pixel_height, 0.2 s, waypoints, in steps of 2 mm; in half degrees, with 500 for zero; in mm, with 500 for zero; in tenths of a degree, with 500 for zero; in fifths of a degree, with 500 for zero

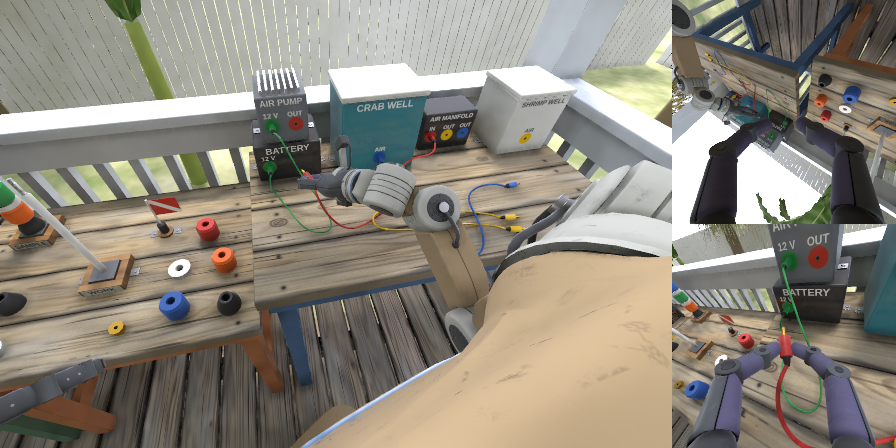R -55 416 505, -59 45 67, 80 27 53, 8, tips 0 -11 145, 0 14 146. L -259 323 85, 37 63 68, -81 57 -8, 27, tips 0 22 146, 0 -21 146. Base. Head -42 48. Camera 1379, 0 74 67, 100 0 0

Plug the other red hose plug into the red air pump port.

R304158490497514503492t500525486i500460475 L075376528500500500501t500500500i500500500 B500500500
